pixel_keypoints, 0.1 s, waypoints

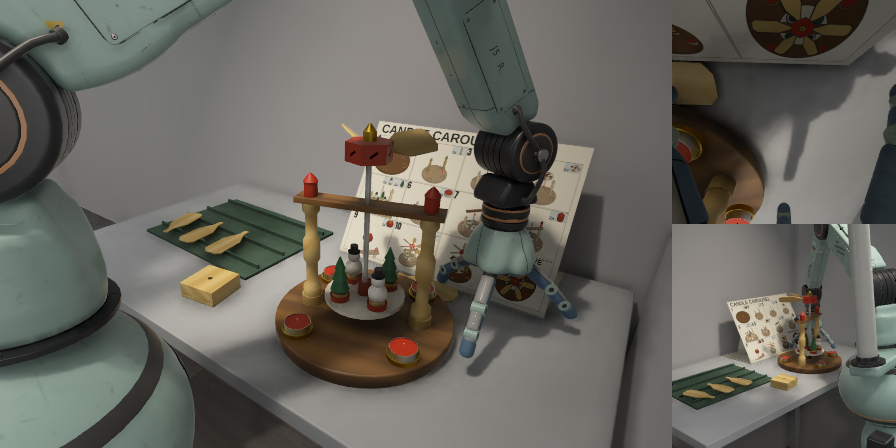R 227 139 624, 1 93 36, 44 32 -84, 142, tips 0 -109 127, 95 55 129, -96 55 129. Base. Camera 399, 1 -92 -40

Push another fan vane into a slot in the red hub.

R661539508614610507695696508i500500500m500501500 B499500500
